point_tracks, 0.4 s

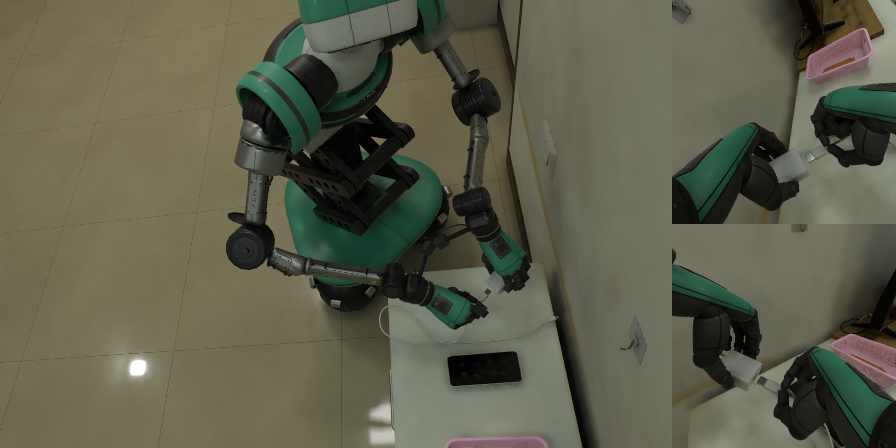R 333 186 1343, 72 10 68, 55 52 -66, 0, tips 18 38 107, 19 52 108, 6 45 63, -10 43 56, -22 42 51. L 377 126 1327, 23 50 84, -55 -64 53, 35, tips 15 -21 124, 18 -71 126, 3 -71 125, -13 -70 121, -28 -67 109. Camera 1410, -19 -54 -82
0: (447.8, 302.7, 1.261)
1: (475.1, 300.4, 1.349)
2: (481.3, 305.6, 1.336)
3: (0.018, 0.038, 0.107)
4: (0.019, 0.052, 0.108)
5: (0.006, 0.045, 0.063)
6: (-0.010, 0.043, 0.056)
7: (-0.022, 0.042, 0.051)
10: (499.6, 254.4, 1.227)
11: (490.8, 269.8, 1.342)
12: (507.7, 286.5, 1.312)
13: (0.015, -0.021, 0.124)
14: (0.018, -0.071, 0.126)
15: (0.003, -0.071, 0.125)
16: (-0.013, -0.070, 0.121)
17: (-0.028, -0.067, 0.109)

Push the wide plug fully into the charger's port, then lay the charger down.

0: (450.4, 303.8, 1.257)
1: (476.7, 299.8, 1.348)
2: (483.2, 305.1, 1.335)
3: (0.019, 0.051, 0.098)
4: (0.022, 0.040, 0.100)
7: (-0.021, 0.041, 0.051)
10: (499.5, 254.4, 1.226)
11: (493.0, 272.0, 1.337)
12: (505.3, 284.2, 1.316)
13: (0.018, -0.067, 0.103)
14: (0.020, -0.043, 0.116)
15: (0.005, -0.057, 0.119)
16: (-0.012, -0.065, 0.119)
